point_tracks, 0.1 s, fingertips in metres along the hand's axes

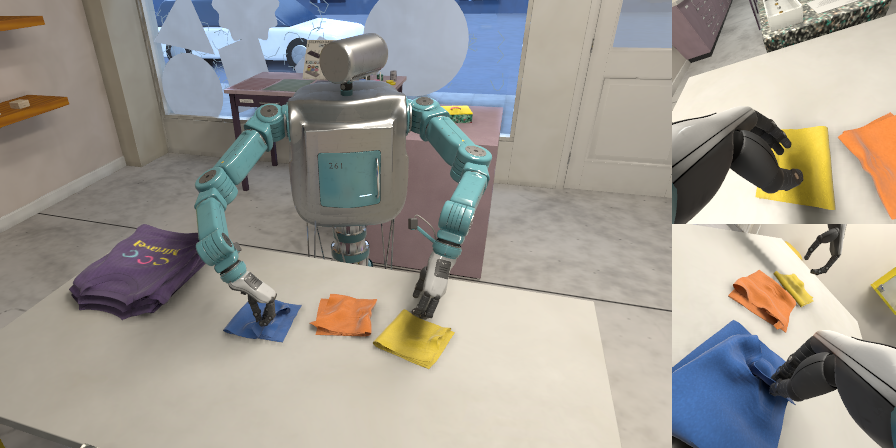R -184 238 1212, -2 87 50, 93 19 -30, 0, tips 15 38 126, 21 49 125, 5 49 125. L 192 185 1143, -30 65 70, 6 -71 70, 34, tips 15 -22 124, 21 -71 125, 4 -71 125. Base. Camera 1618, -4 -88 -48
0: (258.7, 279.1, 1.152)
1: (258.1, 316.8, 1.215)
2: (265.1, 318.8, 1.209)
3 thumb: (0.015, 0.038, 0.126)
4 index: (0.021, 0.049, 0.125)
5 middle: (0.005, 0.049, 0.125)
10: (438.8, 271.7, 1.059)
11: (415.6, 292.1, 1.162)
12: (416.9, 311.0, 1.124)
13 thumb: (0.015, -0.022, 0.124)
14 index: (0.021, -0.071, 0.125)
15 middle: (0.004, -0.071, 0.125)
base: (0.000, 0.000, 0.000)

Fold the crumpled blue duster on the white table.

0: (264.3, 279.0, 1.146)
1: (260.1, 315.5, 1.211)
2: (267.3, 318.0, 1.206)
3 thumb: (0.019, 0.077, 0.106)
4 index: (0.018, 0.025, 0.113)
5 middle: (0.005, 0.038, 0.119)
10: (438.9, 271.8, 1.059)
11: (415.6, 292.1, 1.162)
12: (416.9, 311.0, 1.124)
